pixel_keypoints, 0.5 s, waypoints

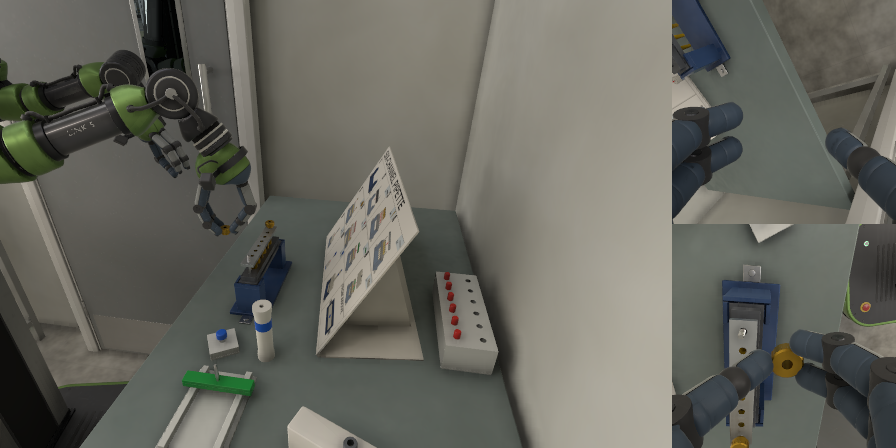R -202 2 695, -10 88 46, -100 -7 -7, 11, tips 0 -15 145, 12 12 146, -12 14 146. L -396 -138 939, 49 83 27, -62 11 78, 50, tips 0 34 146, 12 -33 147, -12 -33 147. Base. Camera 533, 2 -88 -47

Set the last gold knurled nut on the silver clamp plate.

R387407501395500501384499502t500506497i500496499m500496499 L311352501337421504346411498t500500500i500499499m500499499 B485600385
